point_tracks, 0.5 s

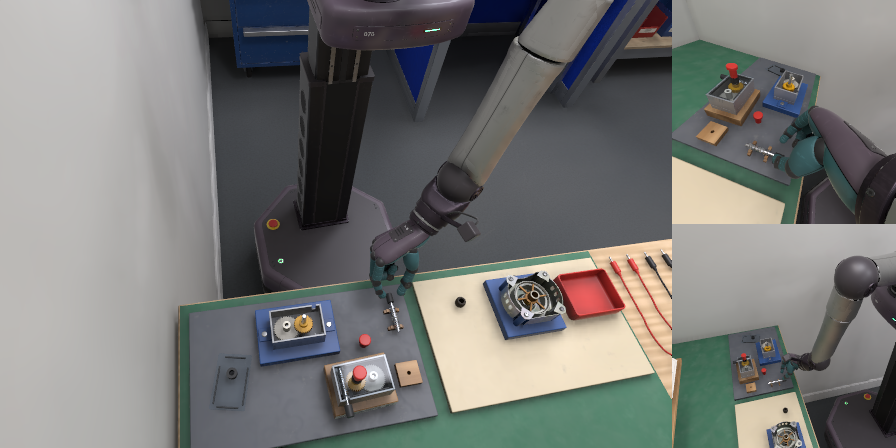R 103 124 819, 0 86 51, -98 11 -18, 10, tips 15 29 125, 15 65 125, 7 43 74, -10 40 66, -21 39 60. Camera 803, 9 -54 -83
0: (394.9, 235.0, 0.758)
1: (398.4, 288.6, 0.822)
2: (382.8, 290.9, 0.816)
3: (0.015, 0.029, 0.125)
4: (0.015, 0.065, 0.125)
5: (0.007, 0.043, 0.074)
6: (-0.010, 0.040, 0.066)
7: (-0.021, 0.039, 0.060)

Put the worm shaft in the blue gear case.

0: (395.1, 238.4, 0.771)
1: (398.4, 291.1, 0.834)
2: (383.0, 293.2, 0.829)
3: (0.015, 0.029, 0.124)
5: (0.006, 0.044, 0.074)
